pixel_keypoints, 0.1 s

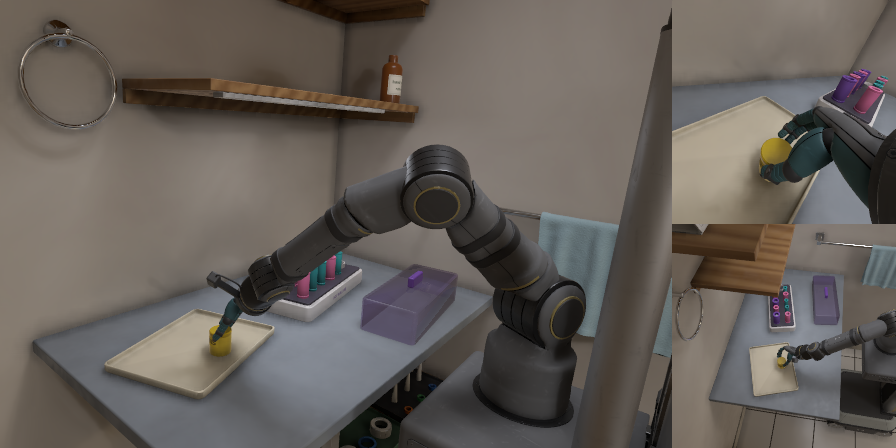R -223 205 868, -59 78 20, 3 -23 97, 44, tips 13 10 105, 18 67 105, 3 66 105. Base. Camera 466, 6 -97 -23

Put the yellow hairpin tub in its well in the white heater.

R419593503382672508389652498t500503500i500495500m500495500 B500500500
